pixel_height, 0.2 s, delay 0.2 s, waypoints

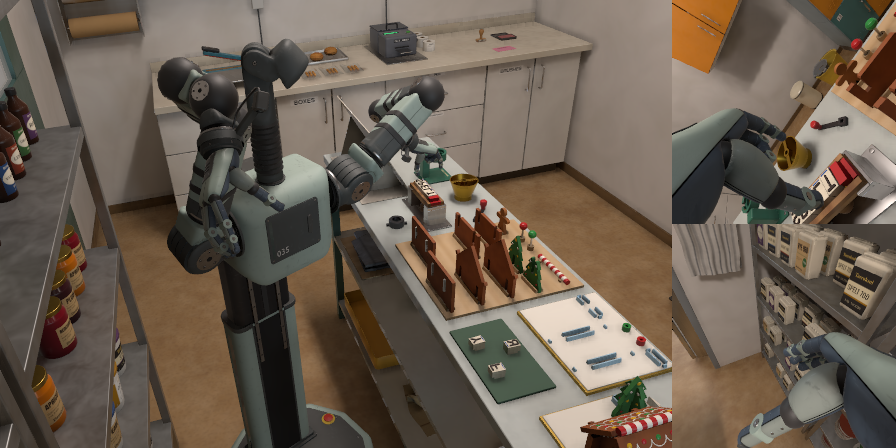R -135 425 691, 61 74 -28, -57 16 -81, 81, tips 13 -10 103, 18 89 104, 3 90 105, -11 90 102. L 246 848 1672, 11 98 17, -95 16 -27, 44, tips 13 0 105, 13 -78 106, 5 -36 62, -8 -34 55. Base. Camera 1048, -3 53 85, 100 6 0

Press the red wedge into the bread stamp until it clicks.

R256224624500500500500 L428167205500500500499t500500500i500500500m500500500r500500500 B500500500
